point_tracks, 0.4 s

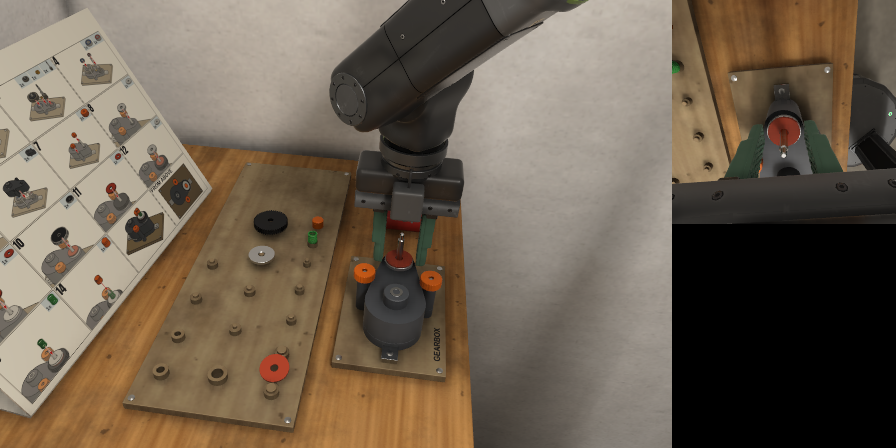R 76 32 672, -3 79 61, 99 11 -10, 39. Camera 498, 2 -79 -61
0: (410.0, 163.4, 0.599)
1: (374.4, 247.3, 0.675)
2: (424.0, 252.8, 0.669)

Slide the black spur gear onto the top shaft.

0: (412.9, 134.5, 0.579)
1: (375.8, 224.3, 0.655)
2: (427.0, 229.9, 0.649)
